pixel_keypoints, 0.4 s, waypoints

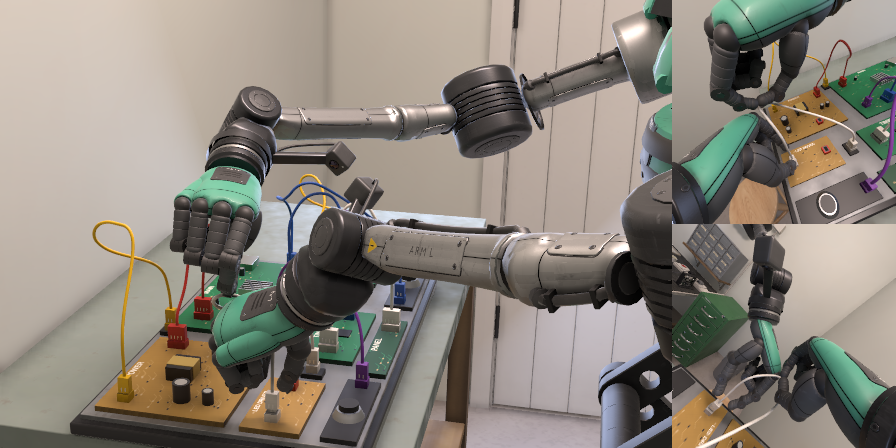R -105 70 905, -15 98 -16, 2 -16 -99, 0, tips 18 38 107, 20 50 108, 6 44 67, -10 41 59, -21 41 54. L -65 148 935, 7 76 64, 97 9 -22, 7, tips 16 -31 124, 16 -63 126, 7 -44 65, -10 -42 58, -22 -41 53. Base. Camera 514, 0 -95 -32

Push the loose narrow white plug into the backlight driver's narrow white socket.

R408424500t500504498i501496498m500500500r500500500l500500499 L416593501443731501420726500t498497501i499505500m499500509r500502507l501502507 B500500500
